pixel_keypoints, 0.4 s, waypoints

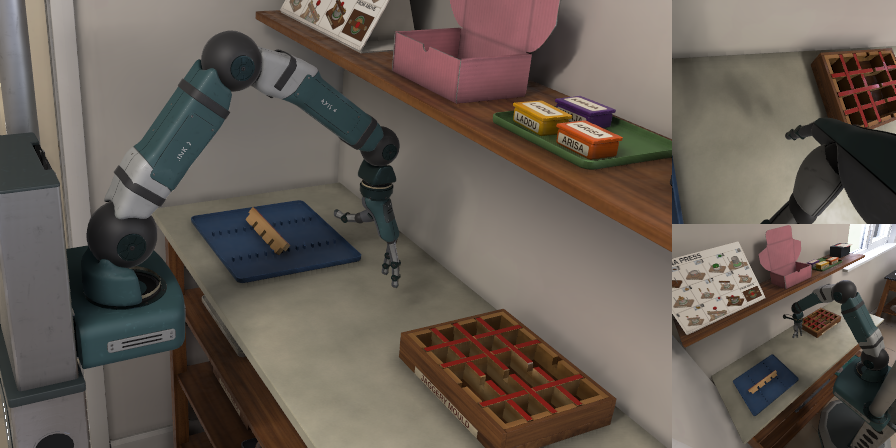R 51 49 1725, -55 57 61, 65 75 -11, 96, tips 15 -36 106, 26 116 120, 4 149 105. Base. Camera 908, 5 -90 -42

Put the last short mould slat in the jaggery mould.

R517452555459488521501535546t501500500i500501500m500500500 B500500500
